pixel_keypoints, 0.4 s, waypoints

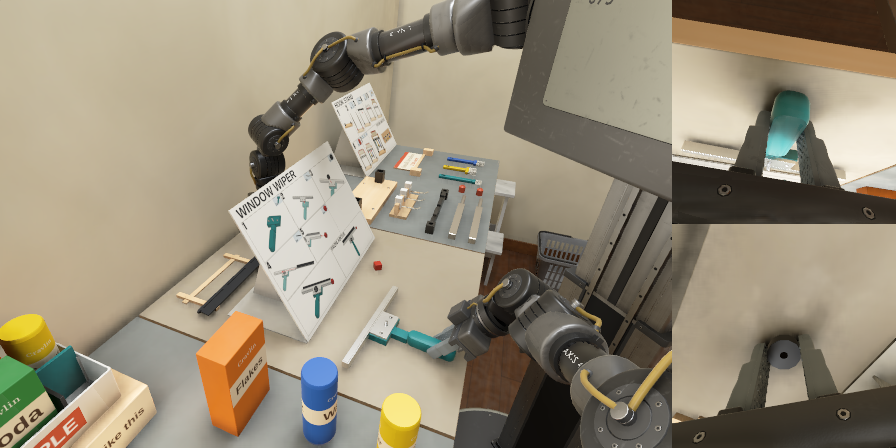R -181 20 1098, -3 86 52, 93 -17 33, 28. L 195 234 745, -51 56 65, -48 44 -76, 25. Base. Camera 594, 2 -86 -51

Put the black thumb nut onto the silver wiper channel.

R433450498432507502439506494 L647643500598685512601674488 B500500500
